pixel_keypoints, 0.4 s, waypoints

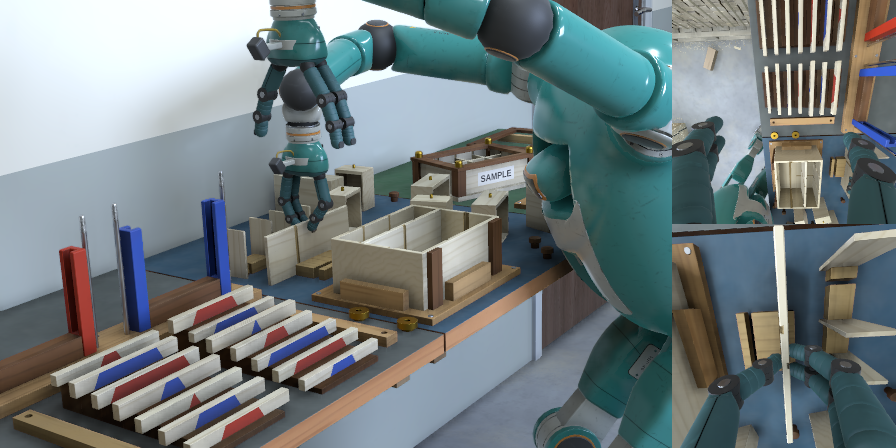R -49 -2 1934, 4 96 27, -80 -13 58, 2, tips 0 -8 145, 12 11 146, -12 11 146. L -47 -123 1454, 5 96 27, -75 -14 65, 126, tips 0 75 145, 12 -74 147, -12 -74 147. Base. Camera 598, -5 -96 -27

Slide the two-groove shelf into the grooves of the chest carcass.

R468369495475470495467468494t500520489i500484492m500484492 L458223500 B500500500
